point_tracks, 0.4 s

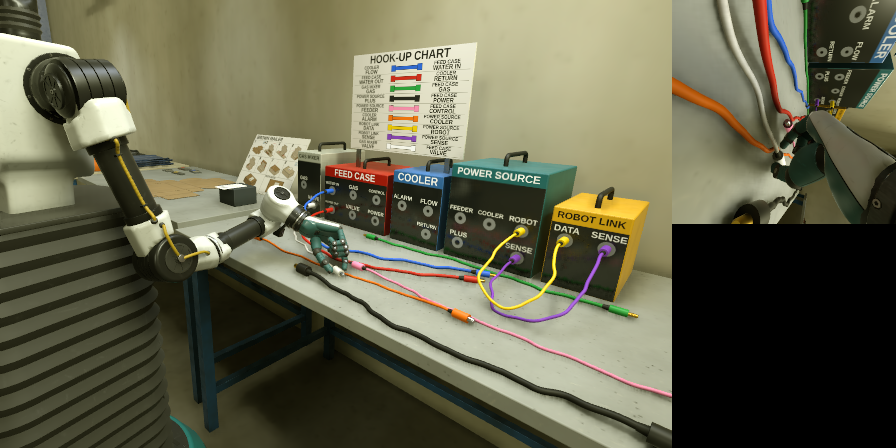R 1 106 944, 32 83 -45, 89 -10 45, 13, tips 15 27 125, 15 67 125, 6 44 74, -10 41 66, -22 39 60. Base. Camera 377, 3 -96 -28
0: (320.7, 225.3, 0.997)
1: (329.6, 266.9, 0.936)
2: (341.4, 264.8, 0.951)
3: (0.015, 0.027, 0.125)
4: (0.015, 0.067, 0.125)
5: (0.006, 0.044, 0.074)
6: (-0.010, 0.041, 0.066)
7: (-0.022, 0.039, 0.060)
base: (0.000, 0.000, 0.000)

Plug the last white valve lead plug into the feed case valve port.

0: (320.7, 227.0, 0.998)
1: (329.9, 268.7, 0.937)
2: (341.1, 266.7, 0.951)
3: (0.015, 0.030, 0.124)
4: (0.015, 0.064, 0.125)
5: (0.007, 0.043, 0.074)
7: (-0.021, 0.039, 0.060)
